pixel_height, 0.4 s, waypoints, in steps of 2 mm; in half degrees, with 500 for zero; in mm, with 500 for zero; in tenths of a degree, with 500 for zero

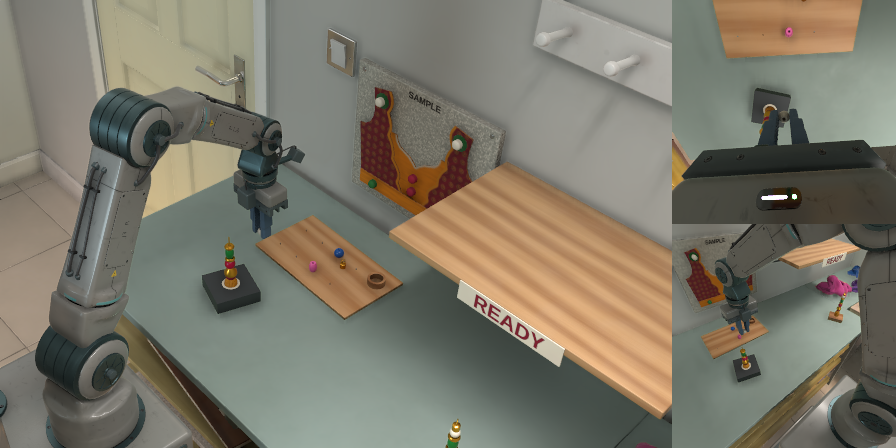R -103 1064 1314, 1 100 0, 69 -1 -73, 15. Base. Camera 2101, 3 62 78, 100 -4 0

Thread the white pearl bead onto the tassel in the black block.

R232226519501500501485 B500500500
